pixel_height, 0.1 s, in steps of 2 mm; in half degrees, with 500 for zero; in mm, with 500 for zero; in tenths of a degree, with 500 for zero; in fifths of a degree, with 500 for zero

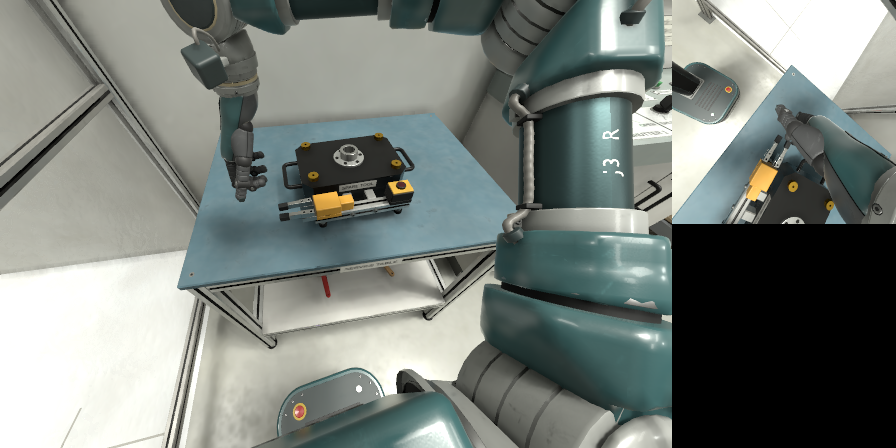R -97 255 309, 57 81 9, -80 58 -14, 0, tips 64 96 80, 23 81 105, 5 84 111, -14 78 106, -32 69 91. Base. Head -17 52. Camera 1270, 0 79 61, 100 0 0

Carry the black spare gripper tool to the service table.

done
